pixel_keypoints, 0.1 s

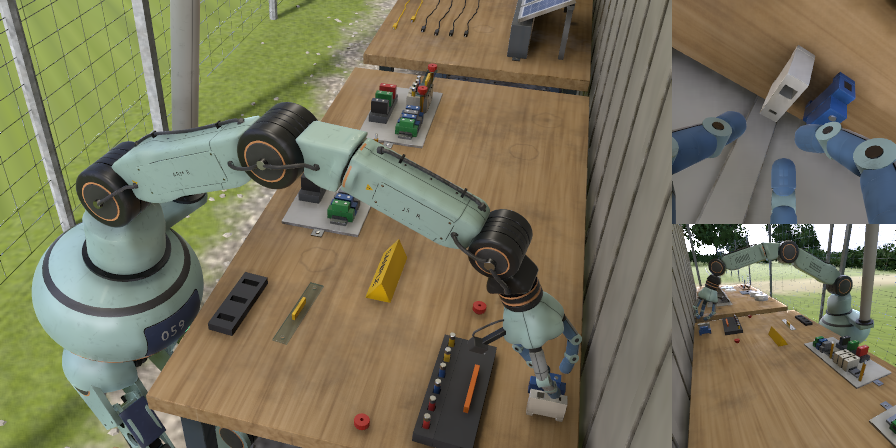R 334 225 1111, 43 79 44, 25 -58 78, 32, tips 0 -38 147, 15 9 147, -15 8 146. Base. Camera 935, 0 -80 -60

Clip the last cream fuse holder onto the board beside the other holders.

R690635503714737504715704501t500500500i500500501m500500500 B500500500
